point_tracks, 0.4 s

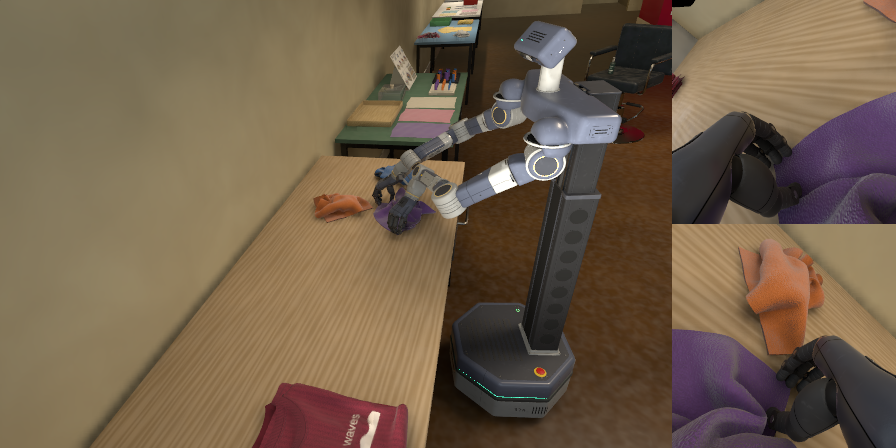R 218 -96 1910, 9 84 54, -95 -9 30, 32, tips 15 23 124, 21 70 125, 4 69 125, -12 70 122, -28 71 109. L 254 14 1732, 8 84 54, 84 -35 42, 31, tips 15 -24 124, 21 -70 126, 4 -69 125, -13 -70 121, -28 -72 109. Base. Camera 1801, -9 -84 -54
0: (382.7, 177.7, 1.846)
1: (389.1, 202.1, 1.902)
2: (377.7, 201.2, 1.918)
3: (0.015, 0.023, 0.124)
4: (0.021, 0.070, 0.125)
5: (0.004, 0.069, 0.125)
6: (-0.012, 0.070, 0.122)
7: (-0.028, 0.071, 0.109)
10: (397.2, 201.0, 1.668)
11: (402.1, 224.3, 1.743)
12: (392.4, 228.8, 1.721)
13: (0.015, -0.024, 0.124)
14: (0.021, -0.070, 0.126)
15: (0.004, -0.069, 0.125)
16: (-0.013, -0.070, 0.121)
17: (-0.028, -0.072, 0.109)
base: (0.000, 0.000, 0.000)

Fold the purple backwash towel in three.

0: (384.0, 178.4, 1.846)
1: (386.9, 202.5, 1.907)
2: (382.4, 202.1, 1.913)
3: (0.017, 0.048, 0.118)
4: (0.021, 0.055, 0.122)
5: (0.004, 0.059, 0.124)
6: (-0.012, 0.059, 0.122)
7: (-0.027, 0.062, 0.109)
10: (398.3, 201.4, 1.672)
11: (400.5, 225.9, 1.740)
12: (396.7, 227.7, 1.732)
13: (0.018, -0.050, 0.117)
14: (0.021, -0.053, 0.122)
15: (0.004, -0.060, 0.123)
16: (-0.013, -0.060, 0.121)
17: (-0.028, -0.062, 0.109)
